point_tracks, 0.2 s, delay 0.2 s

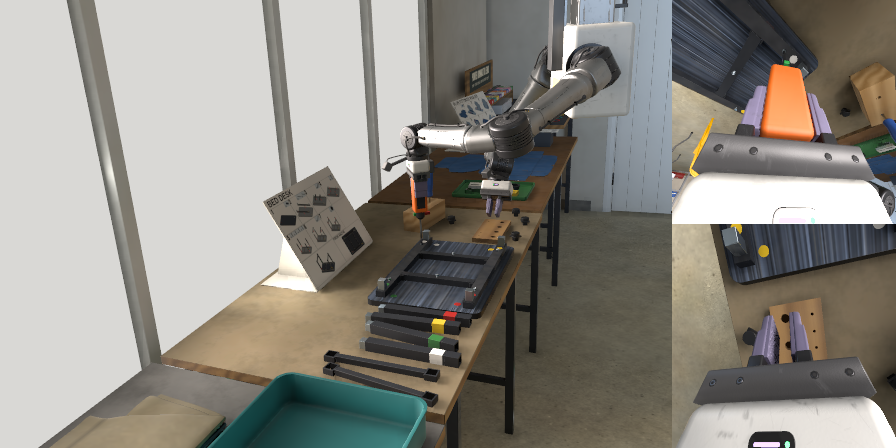R 518 -39 2053, -22 94 -26, -89 -8 44, 16. L 259 -102 1939, 10 94 31, -10 -30 95, 42. Base. Camera 754, -8 -94 -32
0: (497.7, 177.5, 2.085)
1: (497.8, 211.5, 2.045)
2: (486.7, 210.6, 2.061)
10: (416.1, 152.3, 1.901)
11: (416.0, 187.7, 1.968)
12: (420.5, 192.7, 1.910)
base: (0.000, 0.000, 0.000)

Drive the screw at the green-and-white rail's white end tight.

0: (497.9, 177.6, 2.085)
1: (498.0, 211.6, 2.045)
2: (486.9, 210.7, 2.061)
10: (417.0, 150.8, 1.898)
11: (416.8, 186.5, 1.961)
12: (420.8, 190.8, 1.912)
